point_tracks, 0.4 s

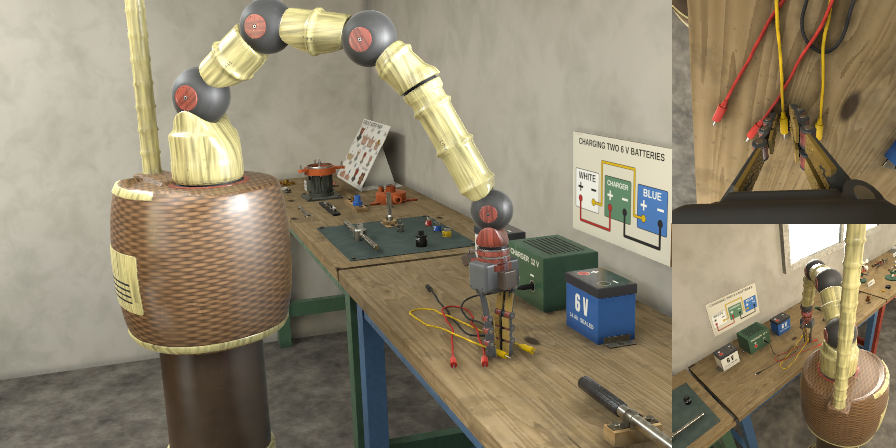R 325 245 1654, 7 98 19, 86 -16 49, 18. Base. Camera 643, -6 -97 -22
0: (493.9, 286.9, 1.632)
1: (488.9, 346.5, 1.645)
2: (503.3, 342.1, 1.664)
base: (0.000, 0.000, 0.000)

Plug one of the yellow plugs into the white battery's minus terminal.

0: (493.4, 286.8, 1.632)
1: (491.8, 345.3, 1.650)
2: (499.5, 343.0, 1.660)
